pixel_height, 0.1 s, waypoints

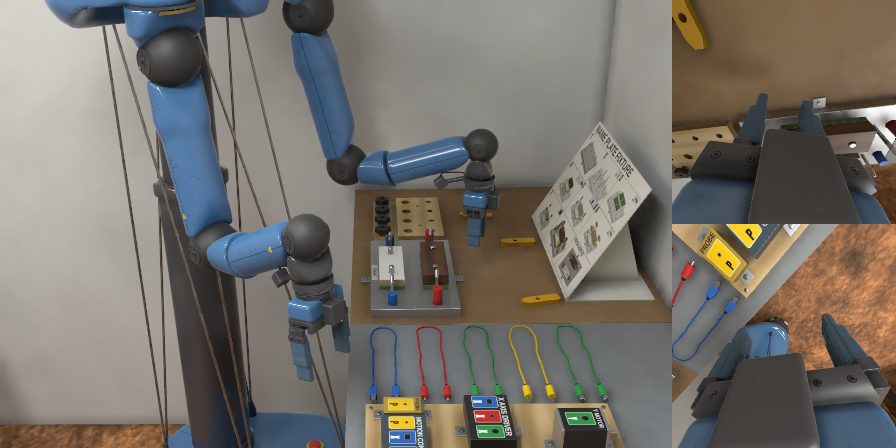R -48 826 1174, 9 99 -11, -59 -3 -81, 94. L 296 883 1727, 0 100 0, -36 0 -93, 42. Base. Camera 964, -1 44 90, 100 3 0

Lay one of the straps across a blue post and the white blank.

R323358138501500500500 L484234074500492499500 B500501500
